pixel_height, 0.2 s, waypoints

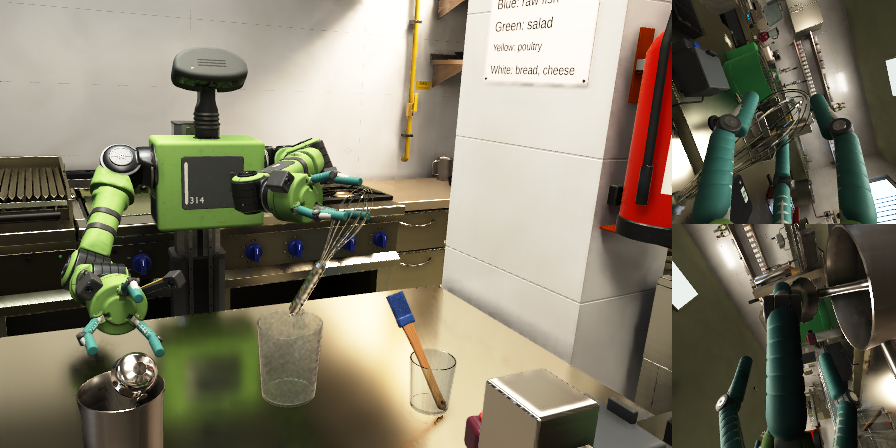R -265 347 721, 48 -1 -88, -20 97 -12, 88. L 35 186 872, 79 -7 -61, 4 -99 16, 58. Camera 538, 1 24 97, 100 -4 0

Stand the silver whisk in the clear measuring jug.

R129333191500500500500 L344234302500500500485
